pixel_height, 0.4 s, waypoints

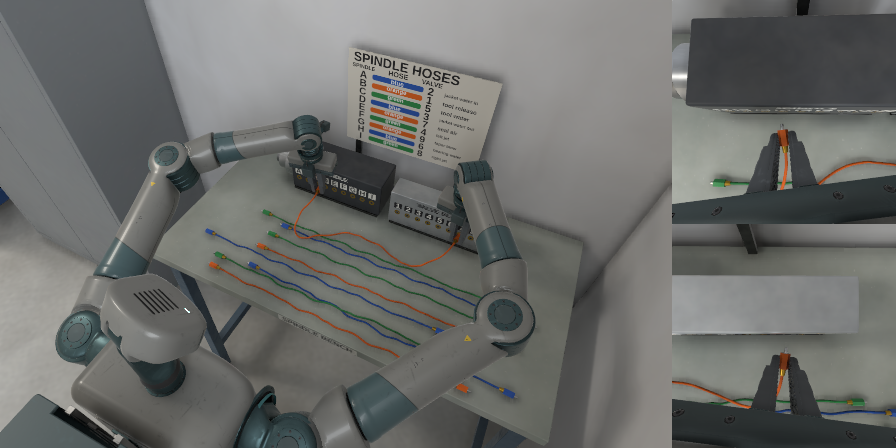R 328 913 755, 9 99 14, 81 1 -58, 15. L -57 914 953, 8 97 24, 95 1 -32, 14. Base. Camera 1006, 0 75 66, 100 0 0

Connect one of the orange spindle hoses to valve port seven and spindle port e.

R456241062500483499486 L328196062501517499486 B500500500
